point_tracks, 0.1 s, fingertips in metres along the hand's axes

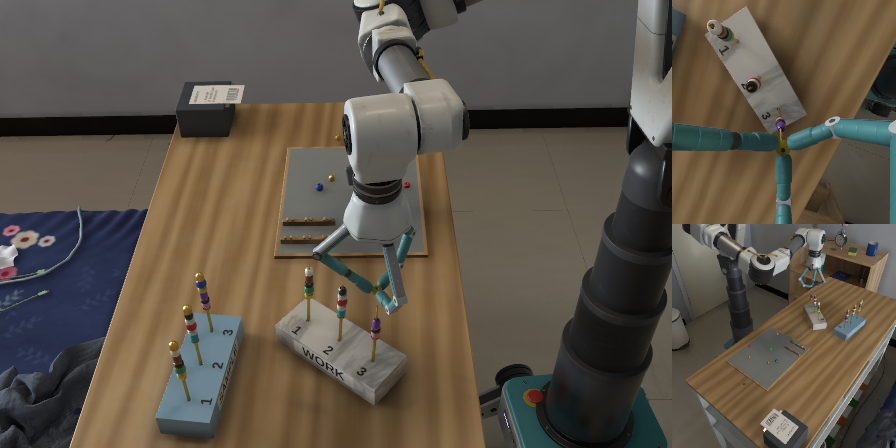R 58 110 1030, 4 75 66, 99 8 -15, 10, tips 0 -12 167, 9 5 167, -10 6 167. Base. Camera 1729, -4 -75 -66
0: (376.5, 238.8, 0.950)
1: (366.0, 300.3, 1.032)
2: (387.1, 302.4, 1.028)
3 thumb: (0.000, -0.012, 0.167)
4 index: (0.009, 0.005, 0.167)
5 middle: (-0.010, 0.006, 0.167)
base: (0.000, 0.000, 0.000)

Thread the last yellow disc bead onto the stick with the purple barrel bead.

0: (377.8, 244.8, 0.948)
1: (370.6, 306.5, 1.029)
2: (384.7, 308.0, 1.026)
3 thumb: (0.000, -0.011, 0.166)
4 index: (0.007, 0.003, 0.166)
5 middle: (-0.007, 0.004, 0.166)
